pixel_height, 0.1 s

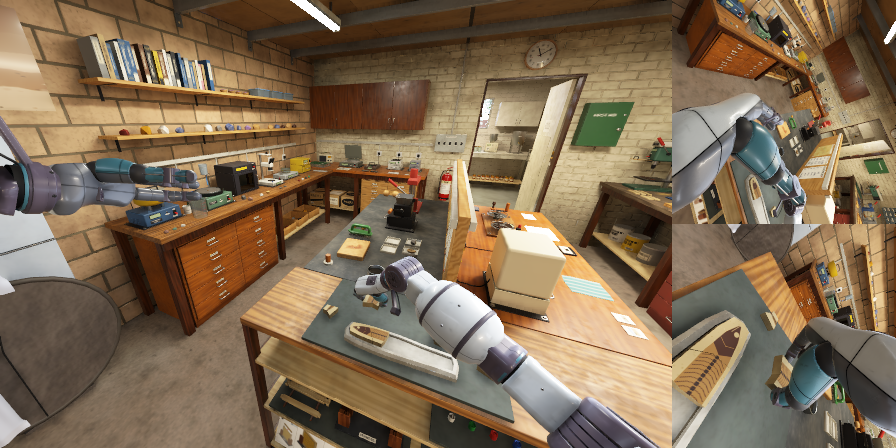R 130 605 708, 22 87 43, -90 1 44, 33, tips 22 21 153, 21 94 154, 9 56 79. L -273 107 442, 88 14 45, 47 -35 -81, 119, tips 21 14 152, 30 -130 154, 6 -130 154. Camera 700, 0 39 92, 100 0 0

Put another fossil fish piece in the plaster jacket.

R375305093498463501485t500513498i502489498m500500500 L187183592500500500500
